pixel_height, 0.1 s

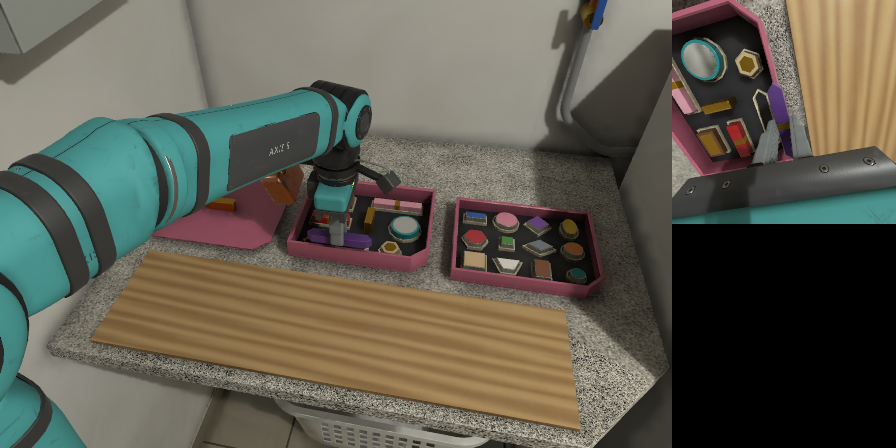R -9 602 634, 0 100 -1, -21 -1 -98, 17. Camera 678, -2 68 74, 100 2 0

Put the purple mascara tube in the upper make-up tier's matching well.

R334222071501500500493
